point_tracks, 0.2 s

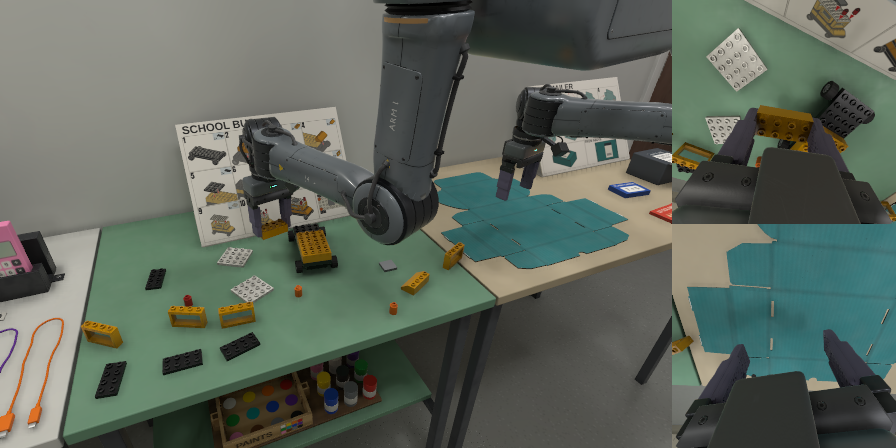R 445 -88 990, 0 86 51, 80 -31 51, 94. L -146 3 902, 0 86 51, 81 -30 50, 62. Base. Camera 1332, 0 -86 -51
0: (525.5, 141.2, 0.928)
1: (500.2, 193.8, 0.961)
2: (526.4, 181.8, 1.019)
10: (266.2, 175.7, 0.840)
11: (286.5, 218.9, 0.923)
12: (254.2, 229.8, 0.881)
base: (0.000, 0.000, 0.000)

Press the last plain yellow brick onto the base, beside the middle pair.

0: (525.6, 141.2, 0.928)
1: (500.3, 193.8, 0.961)
2: (526.5, 181.8, 1.019)
10: (289.2, 170.3, 0.862)
11: (307.5, 215.4, 0.934)
12: (277.3, 220.9, 0.913)
